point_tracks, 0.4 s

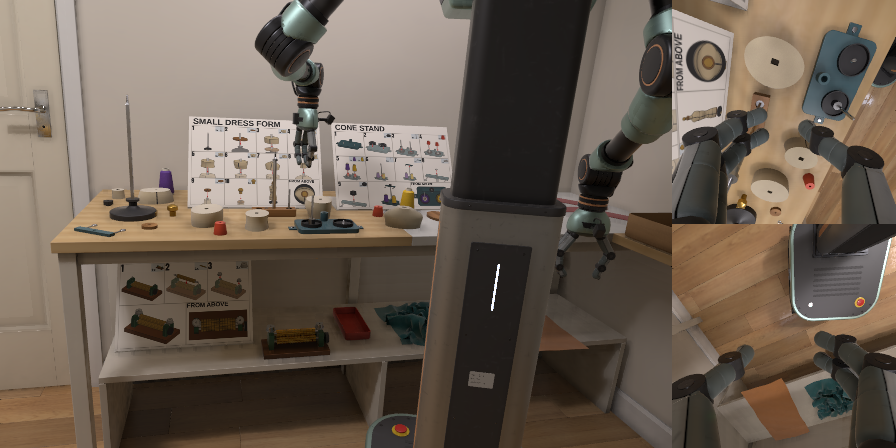R 562 109 1154, -6 96 27, -99 -9 10, 59, tips 0 -39 145, 12 38 146, -12 38 146. L -86 -183 1433, -6 96 27, 41 27 -87, 30, tips 0 23 146, 12 -25 147, -12 -23 147. Base. Camera 1151, 6 -96 -27
0: (588.3, 219.9, 1.122)
1: (596.3, 271.7, 1.150)
2: (560.5, 268.3, 1.158)
3: (0.000, -0.039, 0.145)
4: (0.012, 0.038, 0.146)
5: (-0.012, 0.038, 0.146)
10: (306.5, 116.7, 1.401)
11: (308.0, 160.7, 1.412)
12: (301.9, 158.0, 1.455)
13: (0.000, 0.023, 0.146)
14: (0.012, -0.025, 0.147)
15: (-0.012, -0.023, 0.147)
base: (0.000, 0.000, 0.000)

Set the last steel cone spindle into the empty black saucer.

0: (588.2, 219.9, 1.122)
1: (596.3, 271.7, 1.150)
2: (560.3, 268.3, 1.158)
10: (293.4, 103.0, 1.421)
11: (293.0, 146.1, 1.438)
12: (291.3, 144.5, 1.470)
13: (0.000, 0.013, 0.144)
14: (0.012, -0.016, 0.146)
15: (-0.012, -0.015, 0.146)
